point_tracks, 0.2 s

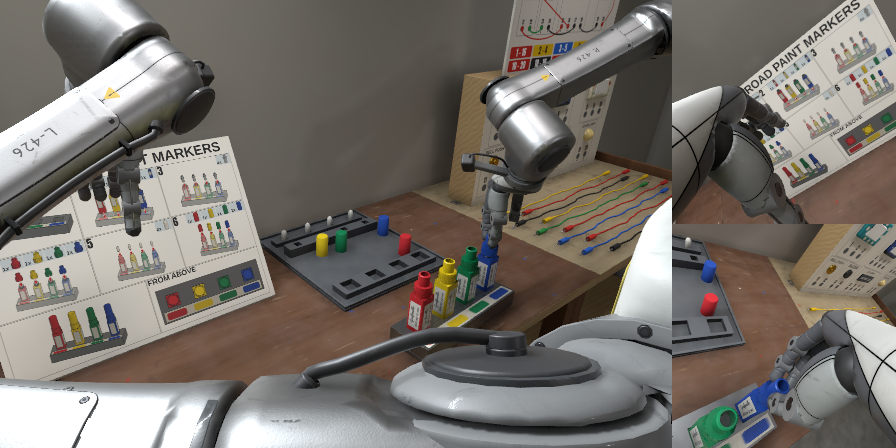R 271 22 872, -4 90 44, 21 -42 88, 9, tips 16 37 133, 26 63 135, 7 62 134, -11 44 67. L -259 -23 611, -3 90 44, 61 36 -70, 104, tips 9 10 133, 25 -112 135, 7 -113 135, -11 -113 131. Base. Camera 530, 3 -90 -44
0: (504.8, 170.2, 0.819)
1: (492.2, 239.5, 0.859)
2: (491.1, 232.0, 0.885)
3: (0.016, 0.037, 0.133)
4: (0.026, 0.063, 0.135)
5: (0.007, 0.062, 0.134)
6: (-0.011, 0.044, 0.067)
10: (104.6, 105.0, 0.558)
11: (138.8, 222.7, 0.567)
12: (106.5, 188.2, 0.654)
13: (0.009, 0.010, 0.133)
14: (0.025, -0.112, 0.135)
15: (0.007, -0.113, 0.135)
16: (-0.011, -0.113, 0.131)
base: (0.000, 0.000, 0.000)

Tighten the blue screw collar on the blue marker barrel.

0: (504.2, 170.1, 0.819)
1: (489.0, 237.6, 0.864)
2: (494.1, 233.8, 0.878)
3: (0.016, 0.049, 0.129)
4: (0.024, 0.055, 0.132)
5: (0.007, 0.057, 0.132)
6: (-0.011, 0.044, 0.064)
10: (104.8, 104.7, 0.558)
11: (139.1, 222.5, 0.567)
12: (106.7, 187.8, 0.654)
